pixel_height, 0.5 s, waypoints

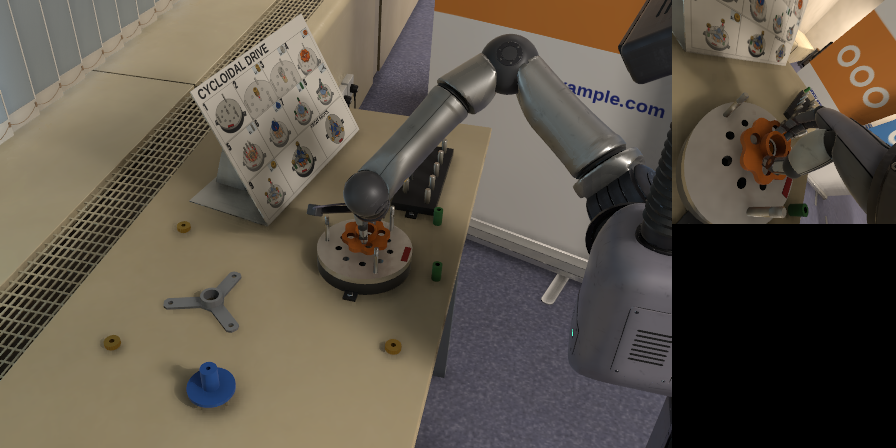R 53 818 1044, 0 99 12, 20 -12 97, 33, tips 13 17 104, 20 62 105, 5 62 105, -8 36 47. Base. Camera 903, 0 61 79, 100 0 0

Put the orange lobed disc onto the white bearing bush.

R366229079497501500485t501511498i499494499m500495498r500500500 B500500500
